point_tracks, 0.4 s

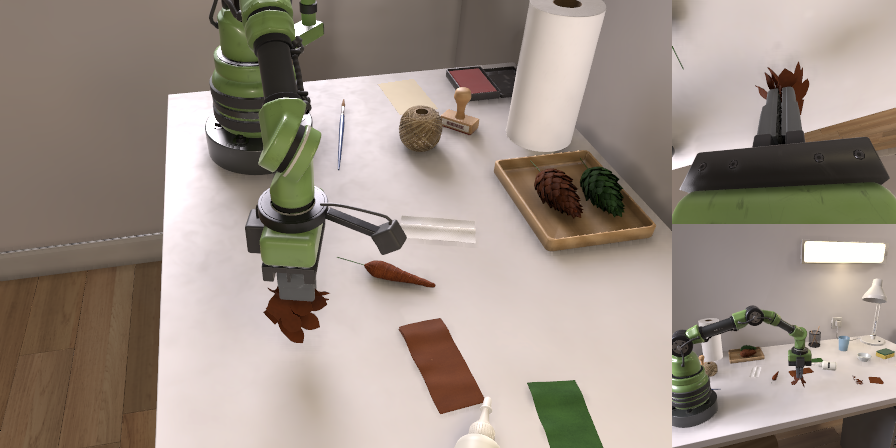R -42 68 700, 0 78 63, -10 63 -77, 2. Camera 1320, -1 -77 -63
0: (291.7, 197.6, 0.624)
1: (298.3, 277.8, 0.708)
2: (295.3, 291.9, 0.691)

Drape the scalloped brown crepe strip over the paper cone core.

0: (365.0, 152.8, 0.663)
1: (364.8, 234.0, 0.747)
2: (361.0, 245.4, 0.731)
